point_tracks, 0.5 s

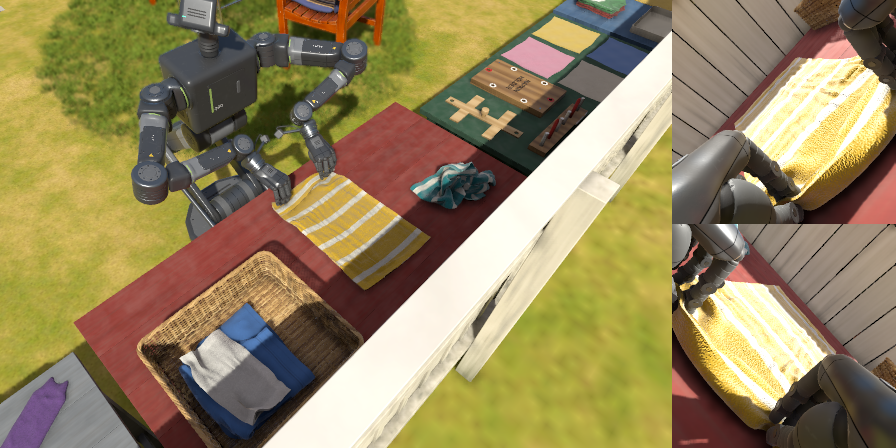R -174 -88 1517, 18 75 64, 86 19 -47, 0, tips 15 38 126, 21 54 126, 3 50 127, -12 47 122, -28 49 110. L -47 -176 1590, 18 74 64, -48 -50 72, 0, tips 17 -36 125, 23 -51 126, 8 -50 125, -12 -47 122, -28 -49 109. Base. Camera 1951, 2 -61 -79
0: (274.2, 167.9, 1.440)
1: (281.4, 196.6, 1.522)
2: (286.1, 197.6, 1.512)
3: (0.015, 0.038, 0.126)
4: (0.021, 0.054, 0.126)
5: (0.003, 0.050, 0.127)
6: (-0.012, 0.047, 0.122)
7: (-0.028, 0.049, 0.110)
10: (314.4, 144.5, 1.513)
11: (320.4, 172.3, 1.597)
12: (323.0, 174.7, 1.582)
13: (0.017, -0.036, 0.125)
14: (0.023, -0.051, 0.126)
15: (0.008, -0.050, 0.125)
16: (-0.012, -0.047, 0.122)
17: (-0.028, -0.049, 0.109)
base: (0.000, 0.000, 0.000)

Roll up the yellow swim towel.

0: (280.9, 169.2, 1.408)
1: (282.2, 194.2, 1.503)
2: (287.3, 196.2, 1.497)
3: (0.021, 0.079, 0.103)
4: (0.019, 0.031, 0.116)
5: (0.005, 0.037, 0.119)
10: (321.7, 145.2, 1.483)
11: (321.5, 169.7, 1.581)
12: (324.3, 173.1, 1.570)
13: (0.020, -0.074, 0.105)
14: (0.018, -0.028, 0.115)
15: (0.005, -0.040, 0.119)
